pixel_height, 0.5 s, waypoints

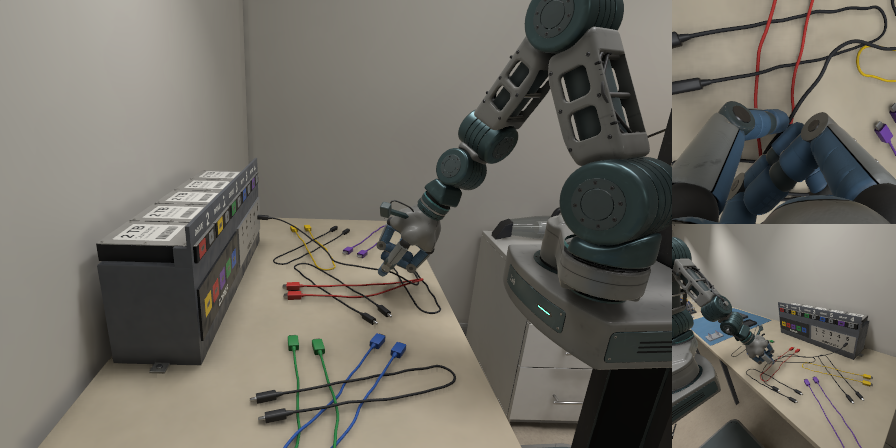R 117 379 817, -46 87 18, 36 0 93, 0, tips 0 -7 156, -23 0 96, 0 11 156, 16 0 126. Base. Camera 434, 1 33 95, 100 -3 0

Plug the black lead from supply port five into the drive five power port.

R397194205500505500500t500516490i499500501m500479487r504500495 B500500500
